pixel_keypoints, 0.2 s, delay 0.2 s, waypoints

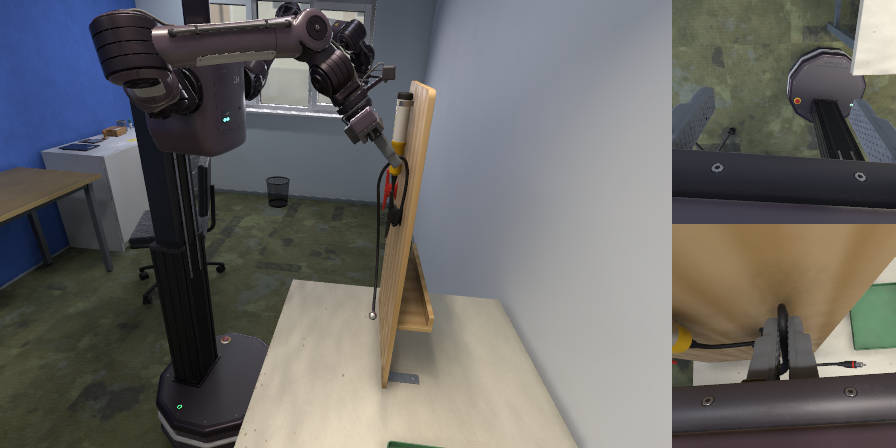R 121 -130 715, 62 73 28, -9 42 -90, 6. L 78 -386 1276, -6 90 43, -21 41 -89, 110. Base. Camera 760, 6 -90 -43

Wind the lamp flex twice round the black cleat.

R514334628545395619546398630 L523289500517346500523338500 B500500500
